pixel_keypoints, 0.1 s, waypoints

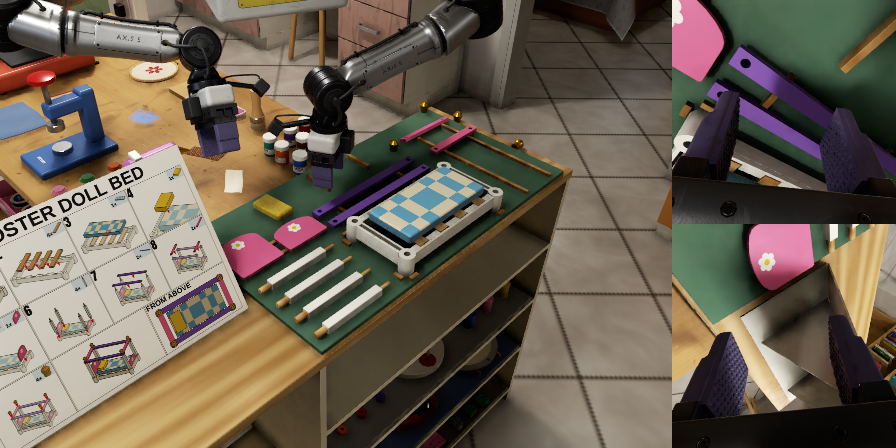R -208 -138 1170, 19 97 12, 57 -1 -82, 60. L -15 -103 1273, 0 78 63, 28 -60 75, 60. Base. Camera 817, 1 -78 -63

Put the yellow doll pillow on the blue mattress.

R348275510354379503371366502 L454342495467408493444438498 B500500500
